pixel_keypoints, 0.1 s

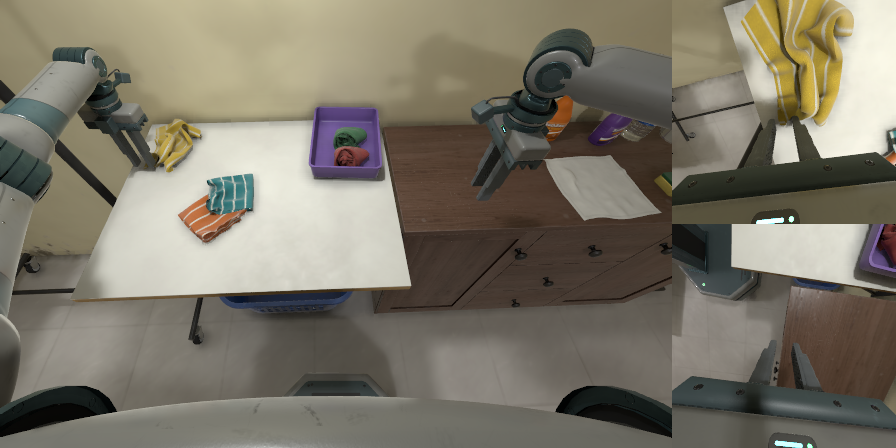R 307 -76 625, 0 56 83, -3 -83 56, 29. L -539 -175 828, -2 60 80, 100 5 -1, 31. Base. Head 0 56. Camera 1445, 0 -56 -83

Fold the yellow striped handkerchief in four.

R671378500647458500640432500 L284351501 B500500500 E501499
